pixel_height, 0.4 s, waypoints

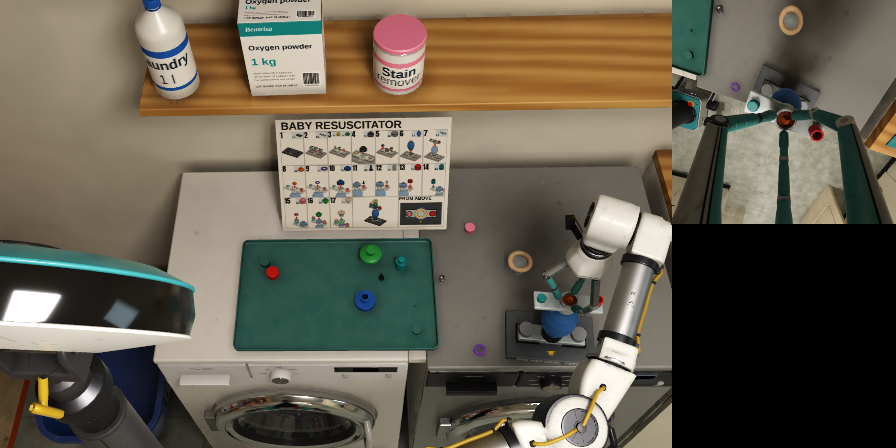R 431 1348 667, 0 100 0, 98 0 -20, 28, tips 0 -20 200, 16 10 199, -20 11 200. Base. Camera 1564, -3 84 54, 100 4 0

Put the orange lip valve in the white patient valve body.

R570294225500500500502t500500500i505503502m502499500 B500500500
